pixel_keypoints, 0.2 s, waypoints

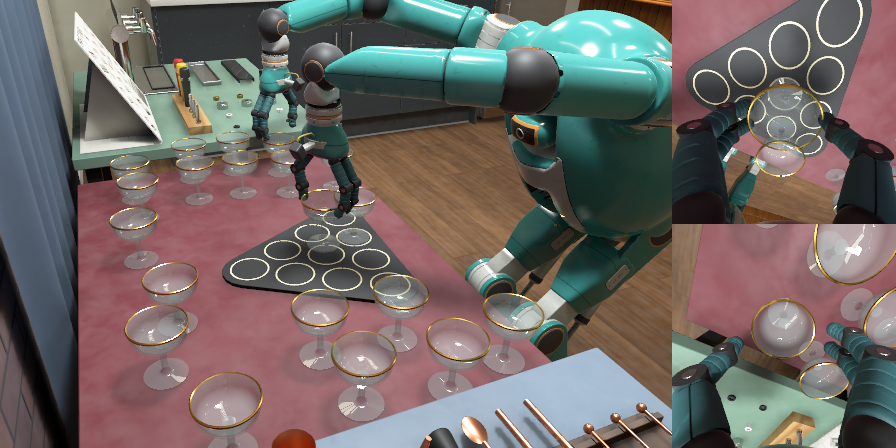R -141 -233 1329, -1 87 48, -58 39 -71, 92, tips 0 -55 145, 12 54 147, -12 54 147. L -21 -42 975, -1 87 49, -79 -31 53, 72, tips 0 48 145, 12 -41 147, -12 -42 147. Base. Camera 1290, 1 -87 -49

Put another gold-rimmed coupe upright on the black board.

R440287503458351505426370501t500500500i500500500m500500500 L488375508472459503505478511t500491499i500507499m500507499
